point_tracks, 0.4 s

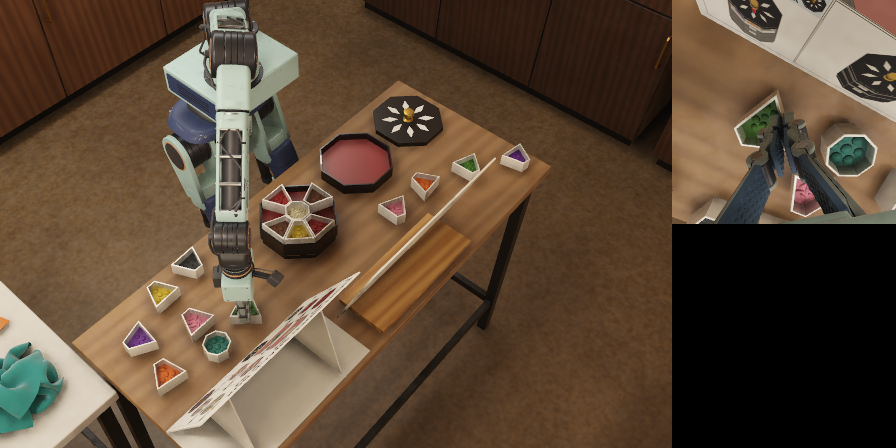R -201 197 1671, -1 61 79, 4 79 -61, 2. Base. Camera 1479, 1 -62 -78
0: (238.7, 282.3, 1.576)
1: (243.9, 308.0, 1.678)
2: (243.5, 316.7, 1.664)
base: (0.000, 0.000, 0.000)

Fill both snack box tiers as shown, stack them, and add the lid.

0: (238.6, 275.6, 1.566)
1: (244.0, 302.3, 1.667)
2: (243.3, 310.1, 1.654)
